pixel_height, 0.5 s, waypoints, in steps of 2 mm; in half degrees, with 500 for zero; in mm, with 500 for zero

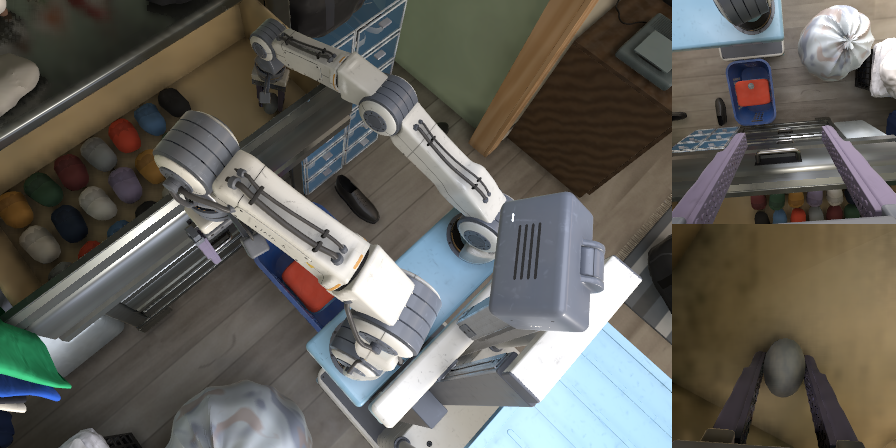R -136 983 718, -10 99 7, -98 -11 18, 38. L -124 641 230, 0 100 0, -73 0 -68, 80. Camera 2121, 3 93 37, 100 -3 0

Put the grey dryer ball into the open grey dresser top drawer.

R270103569500500500536 L238236740
